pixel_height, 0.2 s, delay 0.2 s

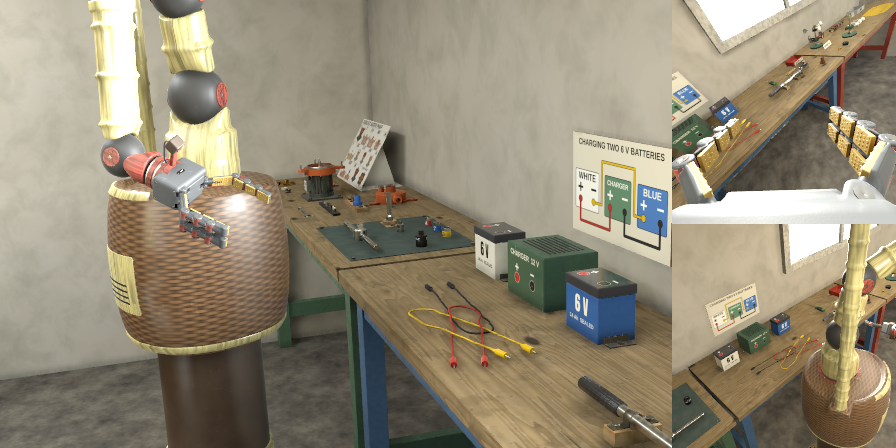R -172 300 1417, 85 41 -34, -47 28 -84, 132. Base. Camera 643, -1 22 98, 100 6 0

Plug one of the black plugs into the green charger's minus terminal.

R261214342490477507455 B500500500
